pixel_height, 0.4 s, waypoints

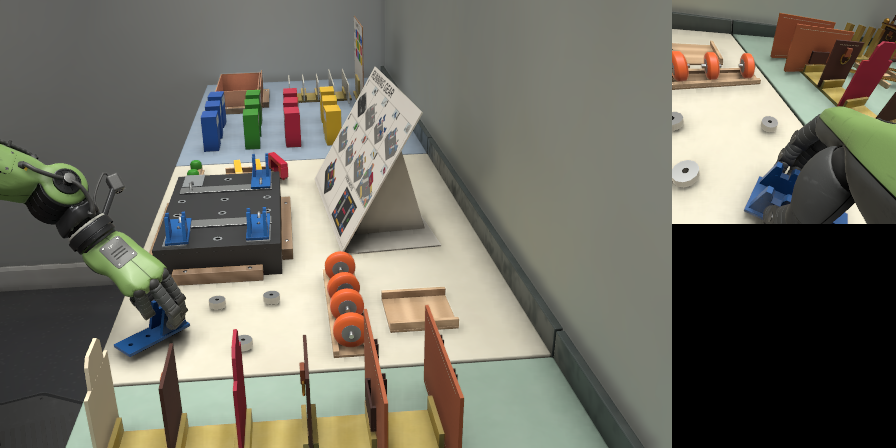R -261 527 923, 21 95 23, 75 0 -66, 28, tips 15 25 124, 24 69 125, 7 68 125, -10 41 58. Base. Camera 566, -1 39 92, 100 3 0

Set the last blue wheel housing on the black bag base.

R195262096500499499486t500509498i499496499m500495498r500500499 B500500500
